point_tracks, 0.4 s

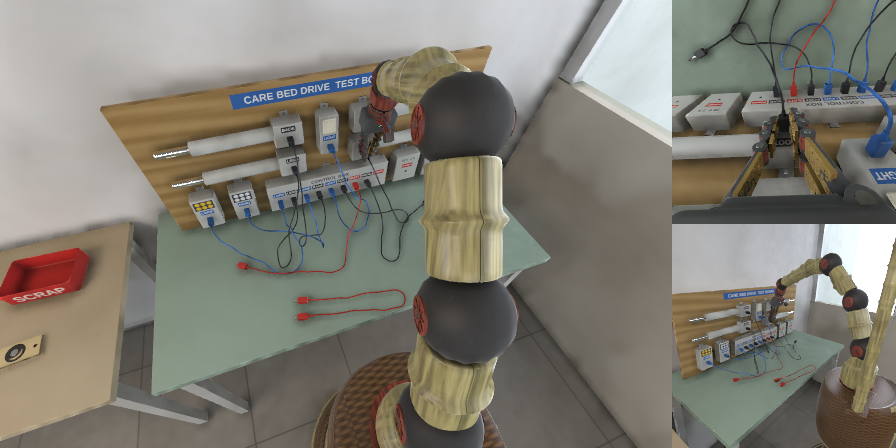R 102 -232 951, -9 39 92, -95 25 -19, 17. Base. Head -19 52. Camera 1648, 0 -61 -79
0: (374.6, 124.9, 0.841)
1: (372.1, 149.8, 0.955)
2: (361.5, 152.1, 0.948)
base: (0.000, 0.000, 0.000)
head: (-0.331, 0.907)

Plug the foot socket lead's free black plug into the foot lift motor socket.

0: (374.3, 125.1, 0.840)
1: (374.6, 148.8, 0.956)
2: (358.3, 152.4, 0.945)
head: (-0.332, 0.907)
